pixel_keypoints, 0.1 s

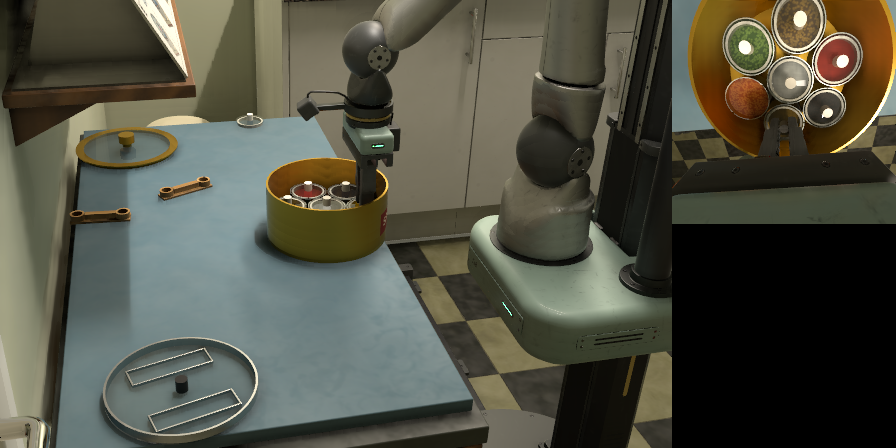R 43 -39 1234, -2 88 48, -22 -47 85, 11. Base. Camera 1452, 2 -88 -48

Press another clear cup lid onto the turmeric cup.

R531339497529457501526449494
